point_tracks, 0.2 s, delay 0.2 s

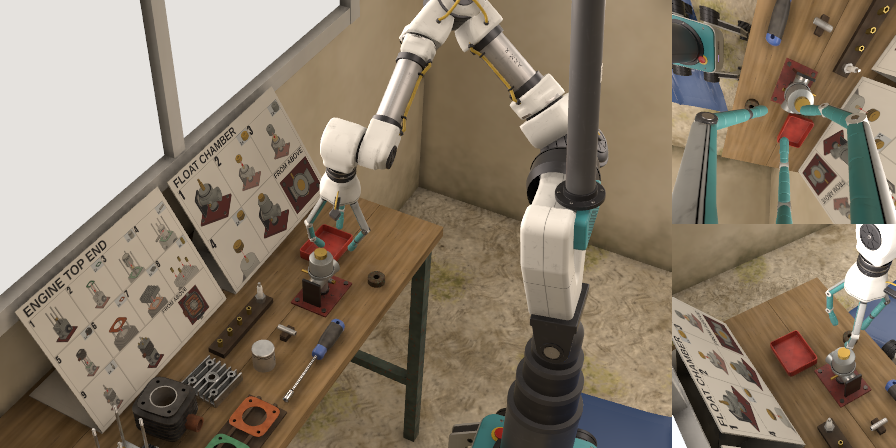R 3 30 2080, -3 64 76, -79 -49 37, 58, tips 0 -35 200, 30 18 200, -30 18 199. Camera 1544, -1 -76 -65
0: (338.6, 199.8, 1.988)
1: (351.0, 246.0, 2.066)
2: (322.3, 228.2, 2.095)
3: (0.000, -0.035, 0.200)
4: (0.030, 0.018, 0.200)
5: (-0.030, 0.018, 0.199)

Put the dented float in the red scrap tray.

0: (355.8, 212.0, 1.996)
1: (369.0, 241.6, 2.101)
2: (332.8, 242.6, 2.094)
4: (0.031, 0.017, 0.200)
5: (-0.030, 0.019, 0.199)
